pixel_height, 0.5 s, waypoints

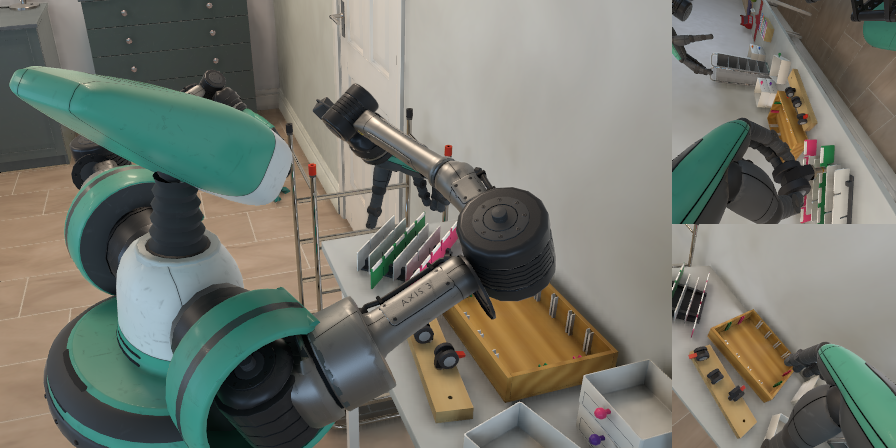R 87 532 990, 0 100 0, 84 0 55, 96, tips 15 -12 123, 21 106 124, 4 106 125, -13 107 122, -28 104 102. L -154 637 1413, 54 81 24, -39 -1 92, 31, tips 15 -22 124, 24 -68 126, 6 -67 125, -10 -43 56, -22 -42 51. Base. Camera 927, -2 49 87, 100 3 0

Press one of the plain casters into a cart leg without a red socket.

R400210395 L275165290500500500485t500484497i499509498m500507498r500500500l500500500 B539642475
